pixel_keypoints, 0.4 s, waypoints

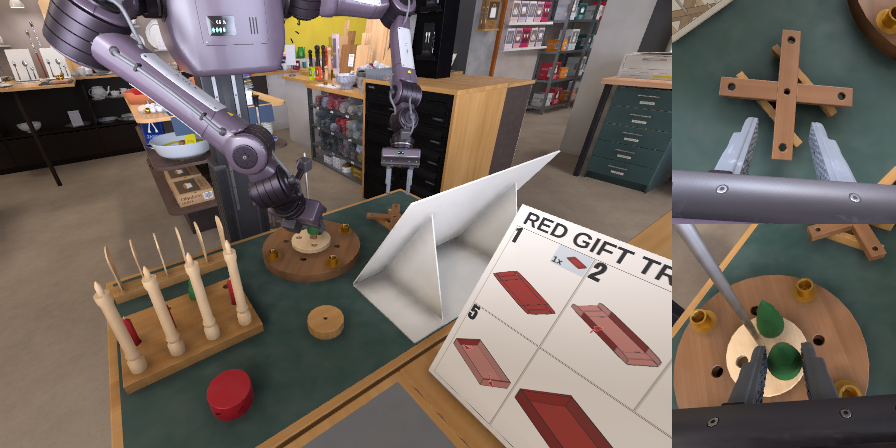R -54 3 770, 30 34 89, 90 20 -38, 30. L 184 -100 961, -8 100 1, -98 -8 20, 46. Base. Camera 483, -3 -86 -50

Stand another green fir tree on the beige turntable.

R457478507474504499481507514 L564389499 B500500500
